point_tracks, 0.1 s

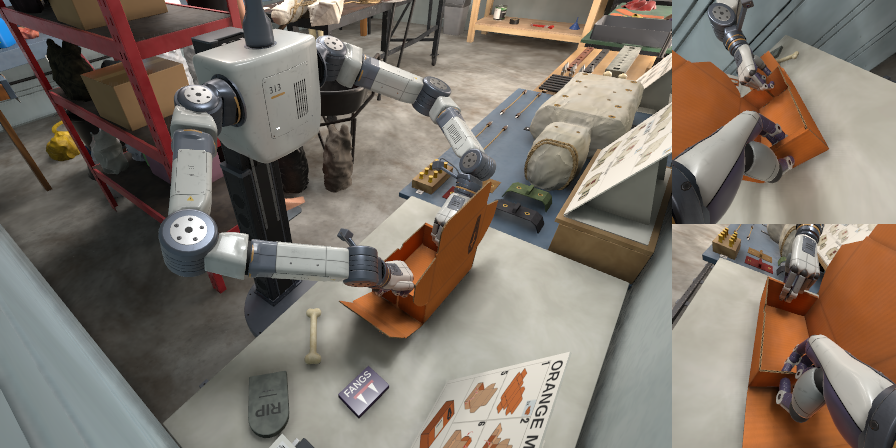R 130 162 932, -3 63 78, 90 -33 30, 0, tips 14 36 106, 19 53 106, 7 47 62, -11 43 56, -23 41 50. L 292 45 1043, 0 81 59, 64 -45 62, 4, tips 15 -37 123, 23 -55 124, 7 -56 123, -10 -43 55, -22 -41 51. Base. Camera 1555, -5 -76 -65
0: (394.8, 261.7, 0.839)
1: (384.0, 289.8, 0.929)
2: (390.9, 286.7, 0.935)
3: (0.014, 0.036, 0.106)
4: (0.019, 0.053, 0.106)
5: (0.007, 0.047, 0.062)
6: (-0.011, 0.043, 0.056)
7: (-0.023, 0.041, 0.050)
10: (448.3, 202.9, 0.973)
11: (442.5, 237.3, 1.051)
12: (438.5, 241.4, 1.036)
13: (0.015, -0.037, 0.123)
14: (0.023, -0.055, 0.124)
15: (0.007, -0.056, 0.123)
16: (-0.010, -0.043, 0.055)
17: (-0.022, -0.041, 0.051)
base: (0.000, 0.000, 0.000)

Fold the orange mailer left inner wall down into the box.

0: (395.9, 261.8, 0.835)
1: (382.6, 290.4, 0.924)
2: (392.9, 285.8, 0.933)
3: (0.015, 0.027, 0.106)
4: (0.017, 0.066, 0.107)
5: (0.007, 0.045, 0.065)
6: (-0.011, 0.042, 0.058)
7: (-0.022, 0.041, 0.053)
10: (447.6, 207.6, 0.977)
11: (441.0, 240.8, 1.056)
12: (437.6, 244.4, 1.044)
13: (0.018, -0.064, 0.111)
14: (0.021, -0.045, 0.120)
15: (0.006, -0.047, 0.119)
16: (-0.010, -0.043, 0.056)
